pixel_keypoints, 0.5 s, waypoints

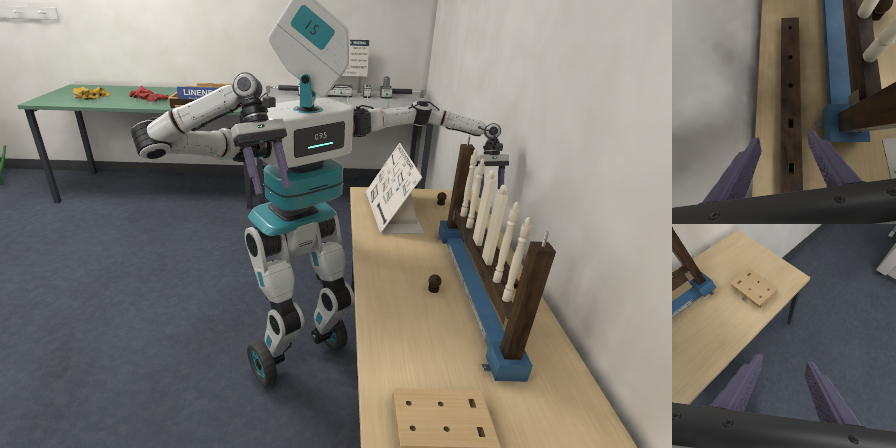R -163 -96 1126, 23 97 5, -86 23 -46, 65. L 642 -121 1823, 2 99 15, -99 4 -13, 71. Base. Camera 958, 3 -87 -49

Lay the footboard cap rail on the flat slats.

R425375500 L644455541632496548653495541 B500500500
